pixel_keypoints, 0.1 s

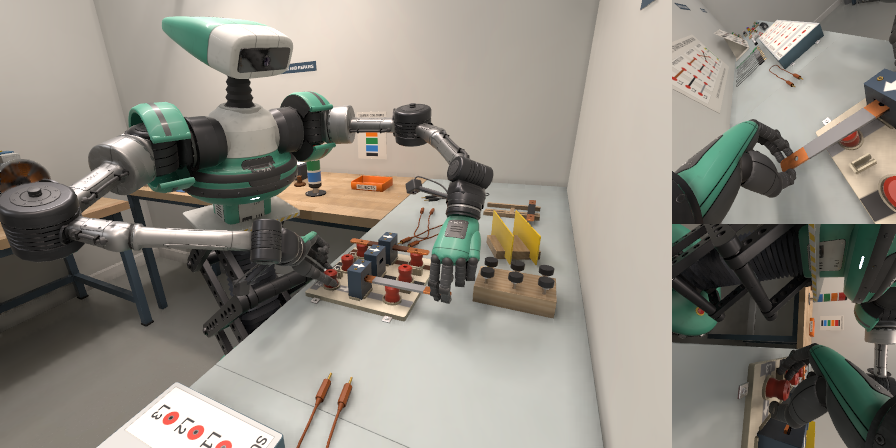R -18 112 773, 70 56 44, -28 -36 89, 40, tips 15 19 124, 24 74 125, 6 74 126, -10 41 66, -22 39 59. L 198 123 653, 7 93 35, 48 -34 81, 16, tips 15 -31 124, 24 -62 125, 5 -62 125, -10 -43 56, -22 -41 51. Base. Camera 1216, -6 -93 -36

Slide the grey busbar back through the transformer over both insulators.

R449532500496587496488564504t500500500i500500500m500500500r500500500l500500500 L609508500608594491605603510t501491498i499504498m500506498r500500500l500500500 B500500500
